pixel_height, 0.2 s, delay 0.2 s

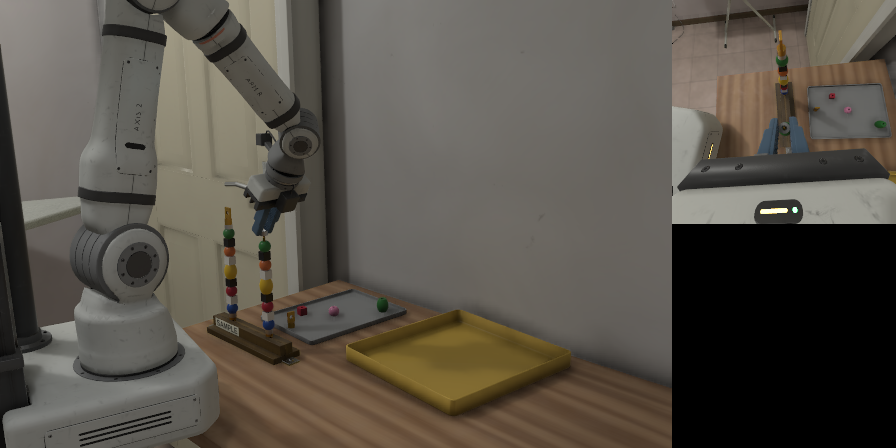R -149 356 1409, -36 84 41, 75 0 66, 15. Base. Camera 614, -1 24 97, 100 3 0

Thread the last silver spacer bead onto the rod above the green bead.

R263230249500500500496
